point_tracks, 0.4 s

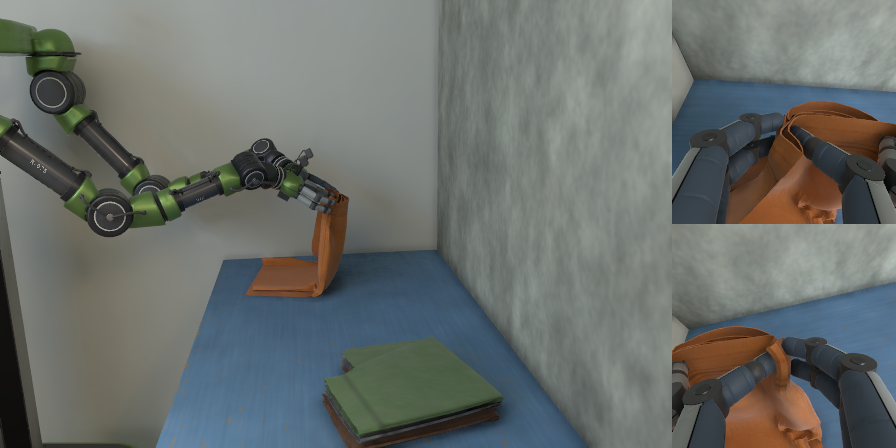R -16 -52 1687, 88 46 11, -5 31 -95, 2, tips 0 -11 142, 12 7 143, -12 10 144. L -10 -79 1794, 88 48 4, -6 18 -98, 1, tips 0 10 142, 12 -8 144, -12 -8 144. Base. Camera 1408, -3 -97 -24
0: (288.2, 181.9, 1.674)
1: (329.0, 202.0, 1.697)
2: (328.5, 204.4, 1.676)
3: (0.000, -0.011, 0.142)
4: (0.012, 0.007, 0.143)
5: (-0.012, 0.010, 0.144)
10: (293.5, 173.9, 1.790)
11: (331.0, 195.1, 1.784)
12: (331.5, 194.1, 1.805)
13: (0.000, 0.010, 0.142)
14: (0.012, -0.008, 0.144)
15: (-0.012, -0.008, 0.144)
base: (0.000, 0.000, 0.000)

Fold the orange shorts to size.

0: (285.6, 183.7, 1.675)
1: (326.4, 203.9, 1.698)
2: (325.9, 206.1, 1.679)
3: (0.000, 0.014, 0.128)
4: (0.012, -0.008, 0.135)
5: (-0.012, -0.009, 0.135)
10: (291.4, 175.3, 1.792)
11: (328.8, 196.4, 1.786)
12: (329.3, 195.4, 1.806)
13: (0.000, -0.013, 0.128)
14: (0.012, 0.009, 0.135)
15: (-0.012, 0.009, 0.135)
